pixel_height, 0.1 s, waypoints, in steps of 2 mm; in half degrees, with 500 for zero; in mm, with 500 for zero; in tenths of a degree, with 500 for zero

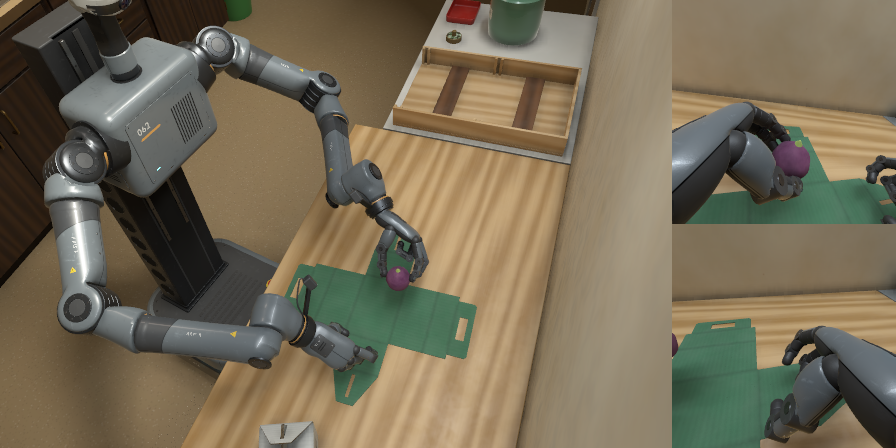R -53 1057 528, 37 83 42, 68 7 -73, 29, tips 17 15 110, 27 77 110, 6 43 74, -13 40 66. L 43 1003 664, -18 64 -75, -97 0 24, 45, tips 17 -17 124, 26 -79 125, 6 -77 124, -13 -42 57. Base. Camera 1859, -7 78 63, 100 9 0

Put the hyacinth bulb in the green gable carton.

R357345398499501499502t500498500i500499499m500501500r500500500 L383286420500509500485t500491499i500505499m500504499r500500500 B500500500
